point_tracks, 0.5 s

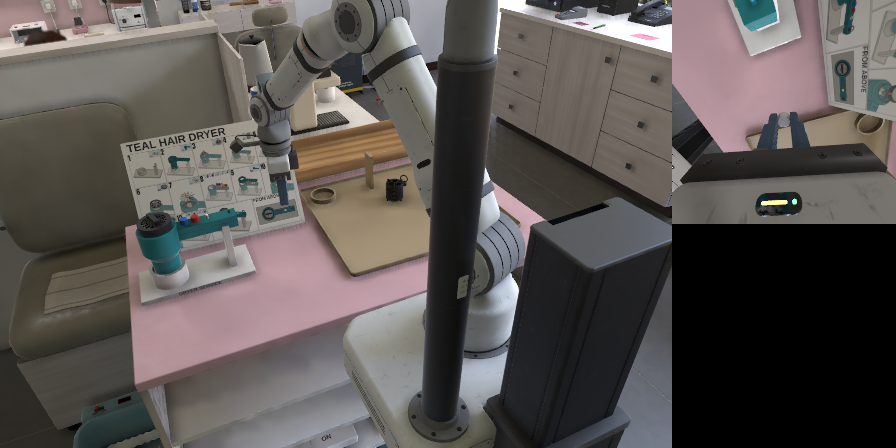R -124 -64 1195, 7 83 56, -14 -54 83, 17. Base. Camera 771, -6 -83 -56
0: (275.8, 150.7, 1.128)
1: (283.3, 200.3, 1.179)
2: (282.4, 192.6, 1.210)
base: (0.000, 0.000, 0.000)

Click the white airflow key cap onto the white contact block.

0: (216.6, 146.6, 1.081)
1: (227.7, 196.5, 1.140)
2: (226.5, 192.4, 1.156)
